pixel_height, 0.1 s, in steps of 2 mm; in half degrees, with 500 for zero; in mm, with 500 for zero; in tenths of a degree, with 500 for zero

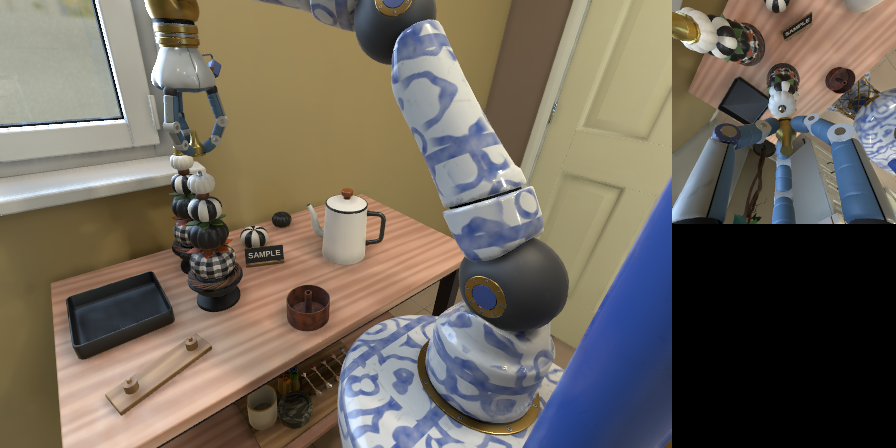R -235 157 563, 0 100 0, 74 0 -67, 17, tips 0 -14 145, 15 9 145, -16 9 145. Base. Camera 1258, 2 47 88, 100 -4 0

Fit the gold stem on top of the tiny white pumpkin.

R193145549500499501485t500516492i477487485m524489485 B500500500
